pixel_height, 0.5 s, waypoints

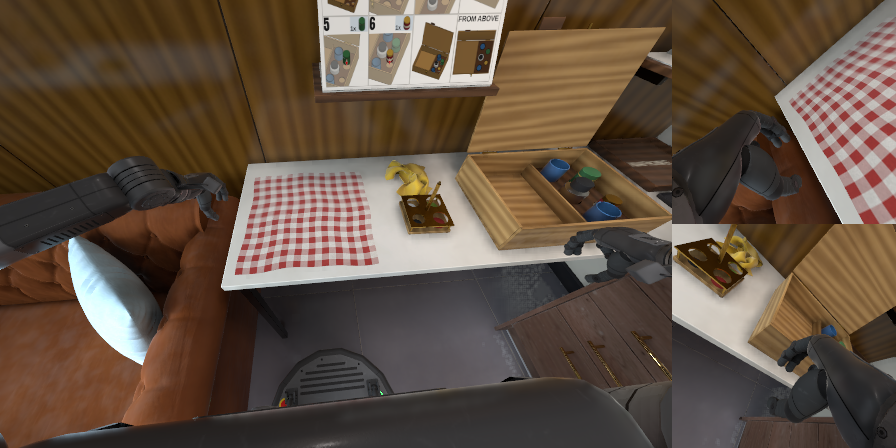R 533 439 230, 12 99 5, 0 -5 100, 45, tips 15 16 125, 24 77 125, 6 77 125, -10 40 66, -21 39 60. L -313 455 408, 1 100 7, 1 7 -100, 49, tips 15 -14 124, 24 -78 125, 6 -79 125, -10 -40 66, -21 -40 59. Base. Camera 583, 0 79 61, 100 0 0

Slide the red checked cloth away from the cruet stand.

R511244127498498504499t500500499i500500500m500500500r500500500l500500500 L252202058493492500493t500497500i500501500m500502500r500501500l500500500 B500500500
